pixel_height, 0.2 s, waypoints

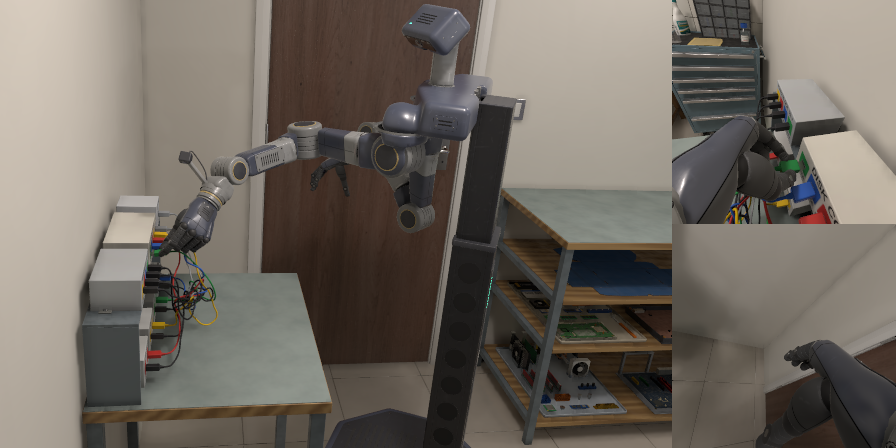R 34 700 2130, 0 100 0, -95 0 30, 96, tips 15 -12 123, 21 106 124, 4 106 125, -13 107 122, -28 104 102. L -331 613 1371, -65 74 -15, -23 0 97, 3, tips 15 -36 124, 15 -62 125, 6 -45 62, -10 -43 56, -22 -42 51. Base. Camera 834, 3 36 93, 100 -8 0

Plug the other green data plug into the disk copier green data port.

R329189133 L163248221500500500497t504484494i503518494m500500500r500500500l500500500 B500500500
